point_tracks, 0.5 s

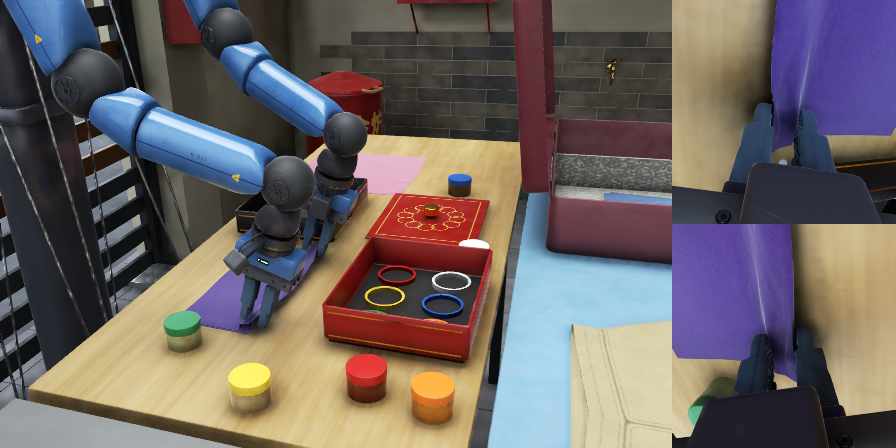R -121 134 978, -25 85 47, 91 37 -18, 20. L -38 38 1194, -24 85 47, -91 -36 18, 20. Base. Camera 526, -4 -92 -39
0: (271.4, 245.8, 0.922)
1: (243.7, 306.4, 0.981)
2: (267.1, 316.8, 0.974)
10: (329.8, 187.1, 1.138)
11: (304.6, 239.7, 1.198)
12: (324.1, 247.7, 1.191)
base: (0.000, 0.000, 0.000)

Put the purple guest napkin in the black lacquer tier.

0: (245.7, 201.1, 0.897)
1: (216.7, 267.8, 0.959)
2: (265.6, 282.3, 0.939)
10: (313.9, 147.2, 1.128)
11: (286.6, 203.7, 1.191)
12: (328.7, 214.4, 1.170)
